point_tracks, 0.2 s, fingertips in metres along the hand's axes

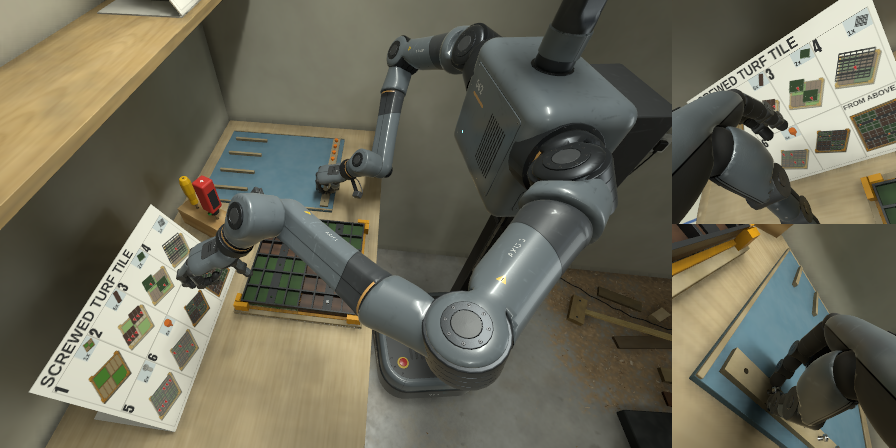R -34 -118 1173, -8 35 93, -98 -20 -1, 0, tips 17 35 124, 24 56 125, 6 44 72, -13 40 64. L -239 105 699, -1 62 78, 99 -11 9, 94, tips 17 8 123, 29 -101 125, 6 -103 125, -13 -40 67. Base. Camera 1726, 0 -63 -77
0: (327.4, 171.8, 1.062)
1: (328.1, 189.5, 1.174)
2: (322.4, 188.3, 1.173)
3 thumb: (0.017, 0.035, 0.124)
4 index: (0.024, 0.056, 0.125)
5 middle: (0.006, 0.044, 0.072)
6 ring: (-0.013, 0.040, 0.064)
10: (201.4, 240.4, 0.605)
11: (247.0, 270.9, 0.704)
12: (190.6, 277.6, 0.694)
13 thumb: (0.017, 0.008, 0.123)
14 index: (0.029, -0.101, 0.125)
15 middle: (0.006, -0.103, 0.125)
16 ring: (-0.013, -0.040, 0.067)
base: (0.000, 0.000, 0.000)

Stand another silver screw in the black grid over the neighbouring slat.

0: (327.3, 171.4, 1.060)
1: (328.0, 189.1, 1.172)
2: (322.3, 187.9, 1.172)
3 thumb: (0.017, 0.039, 0.123)
4 index: (0.025, 0.054, 0.124)
10: (201.4, 240.5, 0.605)
11: (246.9, 270.9, 0.705)
12: (190.3, 277.6, 0.694)
16 ring: (-0.013, -0.041, 0.067)
